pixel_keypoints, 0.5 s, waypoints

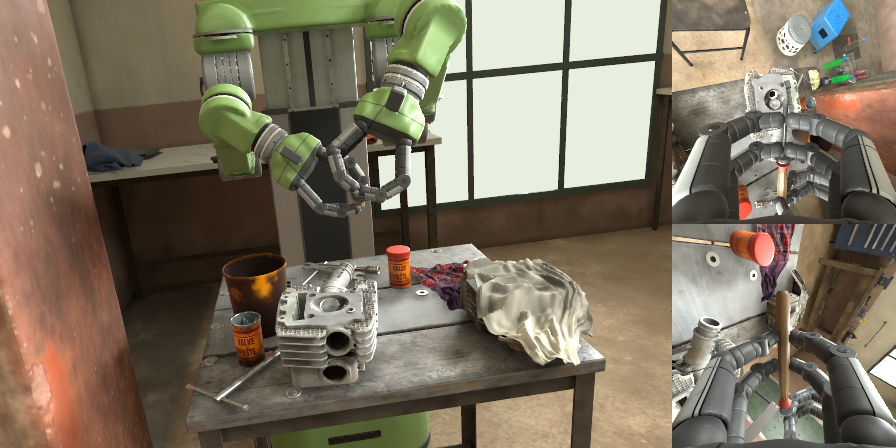R 34 -37 806, 83 55 -3, 55 -84 -1, 7, tips 19 -12 146, 18 11 146, -18 11 146, -18 -12 145. L 27 -34 678, -39 92 1, -92 -39 7, 0, tips 18 8 129, 18 -7 130, -18 -7 130, -18 8 130. Base. Camera 398, -9 -95 -29

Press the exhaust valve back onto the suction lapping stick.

R458398482517468480525452480t500526485i501464477m501466479r501535479 L554337500t500495497i500508495m500508496r500490493 B500500500
